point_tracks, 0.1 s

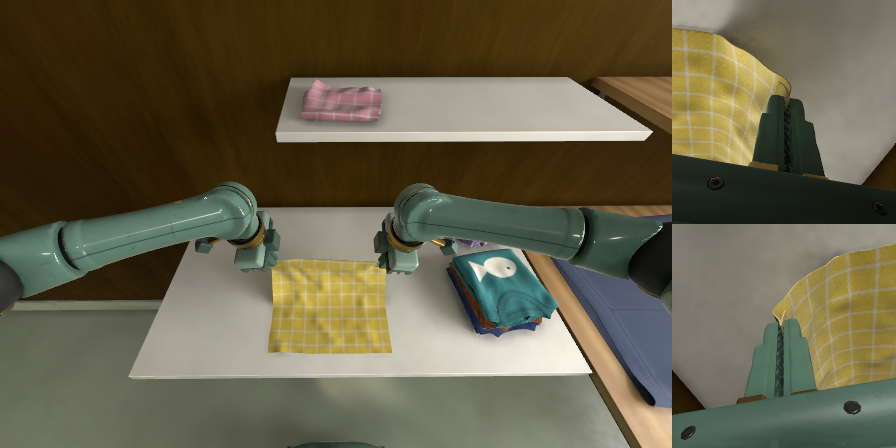R 108 85 601, -14 50 86, 0 86 -50, 3. L -146 81 604, 13 50 86, 0 -87 50, 2. Base. Head 0 48. Camera 1383, 0 -67 -74
0: (402.0, 236.7, 0.498)
1: (382.6, 256.3, 0.606)
2: (383.6, 265.7, 0.595)
10: (249.1, 234.6, 0.501)
11: (271.2, 254.4, 0.610)
12: (270.0, 263.6, 0.598)
base: (0.000, 0.000, 0.000)
head: (0.002, 0.836)

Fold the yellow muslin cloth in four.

0: (400.4, 236.2, 0.510)
1: (381.7, 255.2, 0.619)
2: (382.5, 263.4, 0.609)
10: (251.2, 234.0, 0.513)
11: (272.5, 253.3, 0.622)
12: (271.5, 261.4, 0.612)
